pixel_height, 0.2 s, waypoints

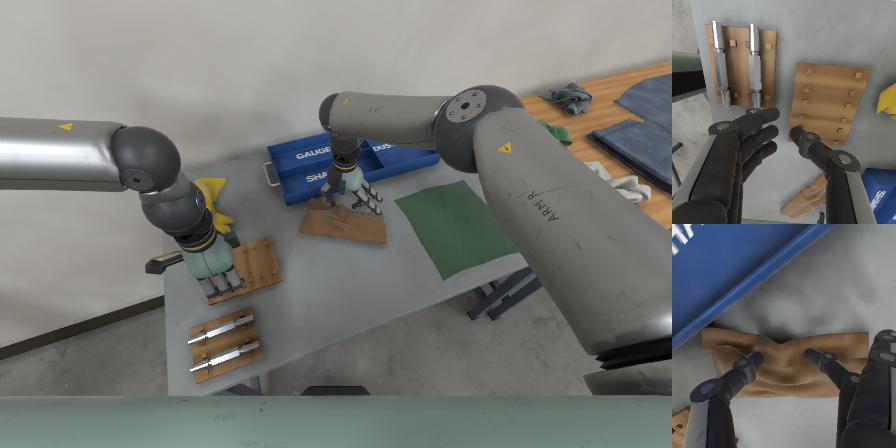R 23 628 519, 0 100 0, 99 0 -14, 45, tips 0 -33 144, 23 99 132, 0 31 147, -23 99 132. L -221 541 250, 1 100 -1, -36 1 93, 12, tips 0 16 145, 23 -14 146, 0 -14 147, -23 -14 147. Base. Head 0 54. Camera 672, 0 81 58, 100 0 0

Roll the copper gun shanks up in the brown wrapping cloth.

R343204034500500500501t500500500i500504497m500500500r500504496 L227277130500500500499t500500500i500500500m500500500r500500500 B500500500 E499500
